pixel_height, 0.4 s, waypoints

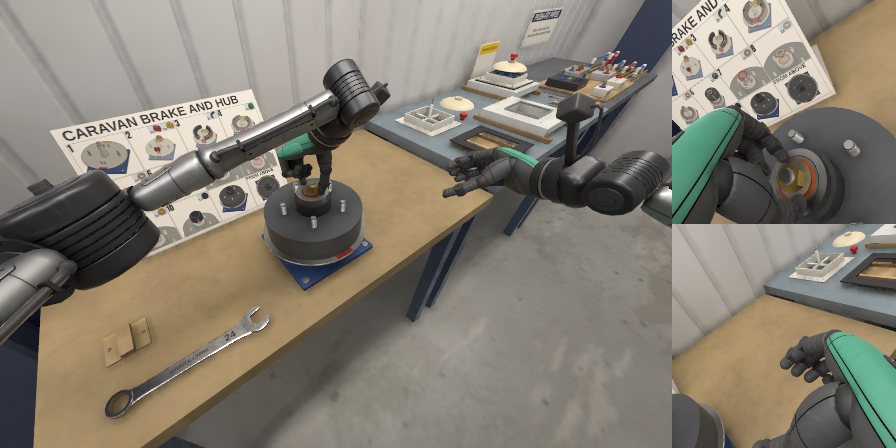R 220 276 411, -75 58 31, 39 1 92, 75, tips 15 2 125, 21 91 125, 4 92 126, -12 92 122, -28 93 108. L -49 306 437, 1 100 1, 76 0 -64, 21, tips 15 -22 124, 15 -72 125, 6 -44 74, -10 -40 66, -22 -39 60. Base. Head 0 36. Camera 484, 0 69 72, 100 0 0

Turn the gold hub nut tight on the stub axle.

R452178208t500500500i500500500m500500500r500500500l500500500 L311183178500500500491t500493500i500506500m500500499r500500500l500500500 B500500500
